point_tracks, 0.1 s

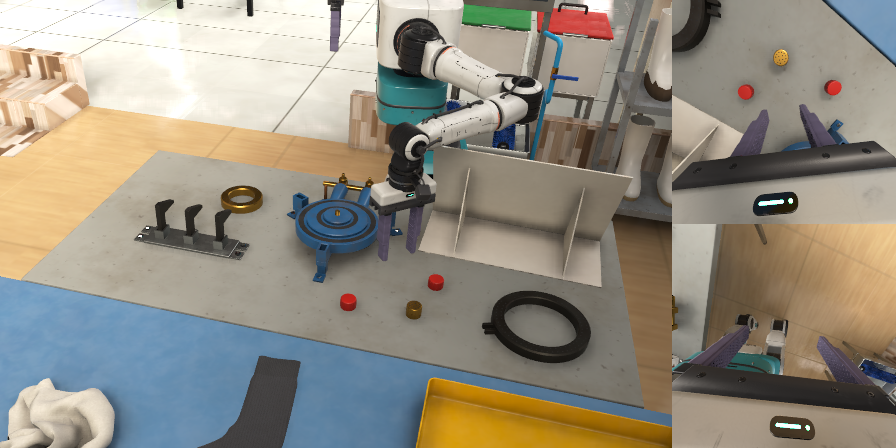R -2 -553 1972, -3 83 55, 4 -55 83, 128. L 131 55 1406, -4 82 57, -90 23 -38, 58. Base. Camera 1722, 3 -83 -55
0: (335.6, -2.3, 1.905)
1: (333.2, 46.7, 1.910)
2: (335.4, 31.0, 2.033)
10: (401.2, 201.5, 1.338)
11: (380.2, 253.2, 1.391)
12: (411.6, 244.5, 1.421)
base: (0.000, 0.000, 0.000)

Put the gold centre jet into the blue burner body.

10: (413.9, 225.8, 1.305)
11: (394.4, 280.4, 1.351)
12: (421.9, 267.1, 1.391)
